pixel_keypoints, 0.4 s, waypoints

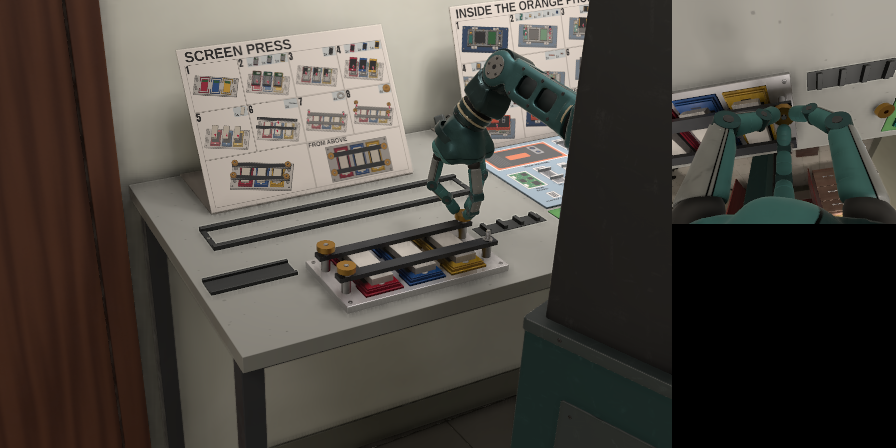R 214 -28 1496, 7 89 45, 97 4 -22, 15, tips 0 -14 150, 14 8 151, -15 9 151. Base. Camera 1596, 1 -89 -46

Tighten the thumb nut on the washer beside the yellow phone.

R626379504620477504630482500t500517490i476486482m526485482 B500500500
